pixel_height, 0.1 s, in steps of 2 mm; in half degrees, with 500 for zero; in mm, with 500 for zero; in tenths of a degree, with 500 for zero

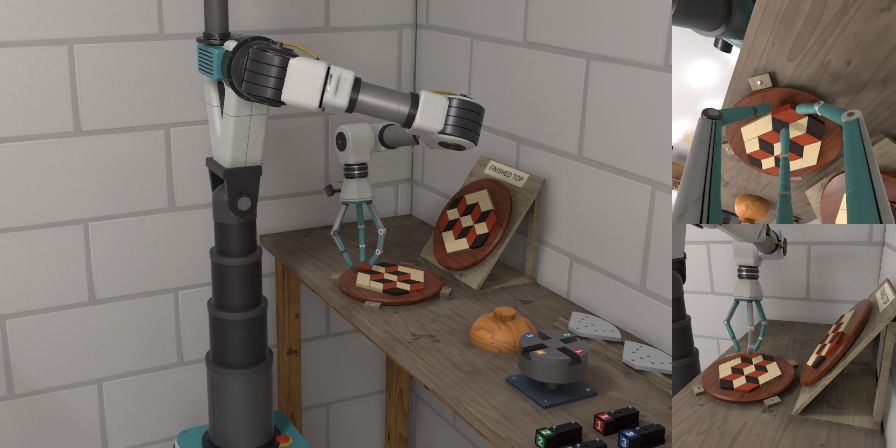R 61 750 2065, 7 99 -15, 90 1 43, 41, tips 0 -28 199, 23 15 199, -22 15 199. Base. Camera 1596, 0 30 95, 100 0 0

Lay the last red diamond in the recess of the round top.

R360259424500500500501t500501500i501499501m498499501 B500500500
